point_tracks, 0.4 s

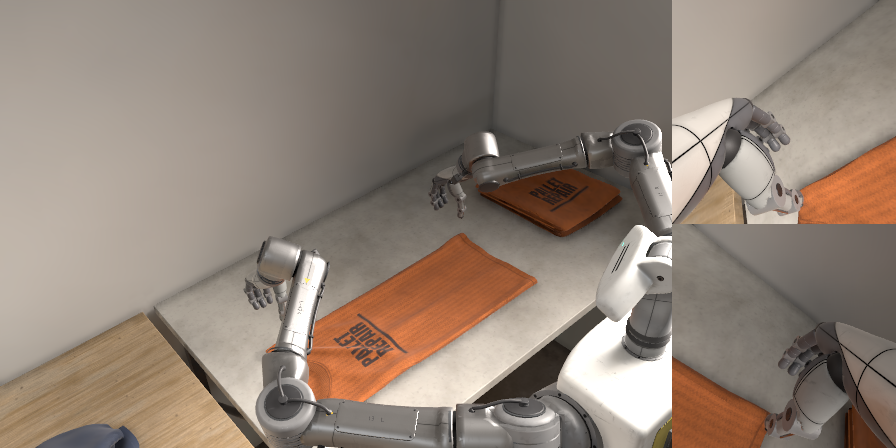R 304 -40 1809, 14 83 54, -61 -36 71, 60, tips 12 12 134, 25 89 136, 7 89 135, -11 89 131. L -142 194 1557, 14 83 53, 61 35 -71, 60, tips 12 -13 134, 25 -89 135, 7 -89 135, -11 -89 132. Base. Camera 1195, -8 -80 -60
0: (445.4, 169.1, 1.745)
1: (458.7, 213.2, 1.780)
2: (437.0, 203.1, 1.837)
3: (0.012, 0.012, 0.134)
4: (0.025, 0.089, 0.136)
5: (0.007, 0.089, 0.135)
6: (-0.011, 0.089, 0.131)
10: (263.6, 265.1, 1.493)
11: (283.4, 314.2, 1.529)
12: (264.8, 299.0, 1.586)
13: (0.012, -0.013, 0.134)
14: (0.025, -0.089, 0.135)
15: (0.007, -0.089, 0.135)
16: (-0.011, -0.089, 0.132)
base: (0.000, 0.000, 0.000)

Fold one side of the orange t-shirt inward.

0: (444.9, 169.2, 1.745)
1: (458.3, 213.4, 1.780)
2: (436.5, 203.2, 1.838)
4: (0.025, 0.090, 0.136)
10: (263.1, 265.5, 1.493)
11: (283.0, 314.6, 1.529)
12: (264.2, 299.3, 1.586)
13: (0.012, -0.012, 0.134)
base: (-0.002, -0.007, 0.019)
